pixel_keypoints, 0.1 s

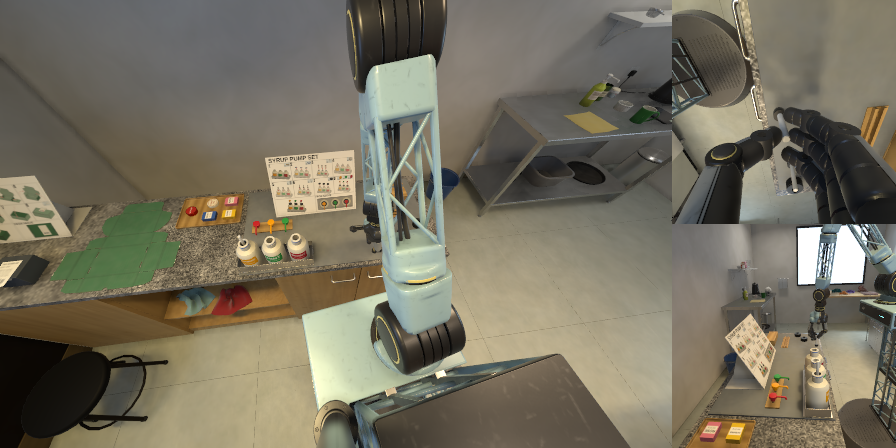R 173 78 961, 14 50 85, 0 -86 51, 7, tips 0 -14 176, 30 8 177, 0 16 179, -30 8 177. Base. Camera 940, 0 -58 -81

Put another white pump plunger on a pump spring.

R535500474535524480535519473t500504498i500499500m500493498r500499500 B500500500
